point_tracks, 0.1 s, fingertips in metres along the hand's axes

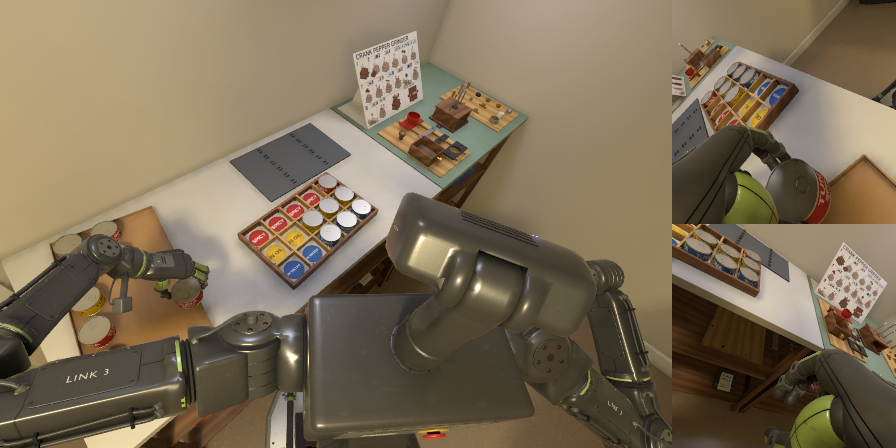R 449 131 854, -17 53 83, -43 -80 42, 28, tips 15 25 124, 24 68 125, 6 69 125, -10 40 66, -22 39 59. L -361 155 762, -12 61 79, -87 32 -38, 59, tips 15 -9 124, 24 -83 125, 6 -82 125, -10 -41 57, -22 -41 52. Base. Camera 851, 12 -59 -80
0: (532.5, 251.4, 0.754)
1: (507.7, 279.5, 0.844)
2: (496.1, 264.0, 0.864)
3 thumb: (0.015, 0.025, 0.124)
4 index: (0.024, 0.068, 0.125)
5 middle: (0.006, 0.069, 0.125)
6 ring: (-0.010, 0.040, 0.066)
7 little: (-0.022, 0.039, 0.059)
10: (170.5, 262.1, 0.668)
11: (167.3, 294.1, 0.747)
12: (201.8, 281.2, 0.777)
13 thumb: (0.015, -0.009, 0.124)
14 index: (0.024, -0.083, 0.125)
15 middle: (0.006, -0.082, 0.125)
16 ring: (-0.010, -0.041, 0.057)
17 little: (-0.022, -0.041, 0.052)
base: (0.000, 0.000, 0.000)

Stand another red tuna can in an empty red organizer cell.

0: (532.4, 251.3, 0.754)
1: (507.7, 279.5, 0.844)
2: (496.0, 263.9, 0.864)
4 index: (0.024, 0.069, 0.125)
6 ring: (-0.010, 0.040, 0.065)
10: (195.0, 243.0, 0.703)
11: (193.2, 275.6, 0.783)
12: (218.0, 263.2, 0.812)
13 thumb: (0.016, -0.028, 0.122)
14 index: (0.023, -0.073, 0.124)
15 middle: (0.006, -0.073, 0.123)
16 ring: (-0.010, -0.043, 0.056)
17 little: (-0.021, -0.041, 0.052)
